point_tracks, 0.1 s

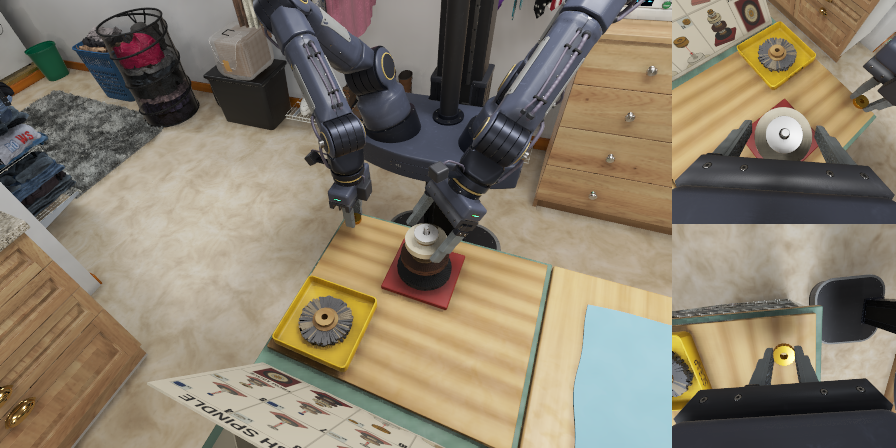R 41 -18 937, 12 67 74, 44 -70 56, 29. L 171 26 786, -44 73 53, -32 -68 66, 90. Base. Camera 752, -12 -67 -74
0: (347.6, 176.1, 0.849)
1: (348.4, 222.8, 0.924)
2: (357.3, 208.1, 0.951)
10: (461.8, 188.2, 0.723)
11: (411.5, 217.2, 0.823)
12: (438.1, 257.3, 0.750)
base: (0.000, 0.000, 0.000)

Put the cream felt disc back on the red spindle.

0: (347.6, 176.0, 0.849)
1: (351.1, 218.4, 0.931)
2: (354.8, 212.1, 0.943)
10: (461.6, 188.1, 0.723)
11: (410.4, 215.9, 0.825)
12: (438.9, 258.8, 0.747)
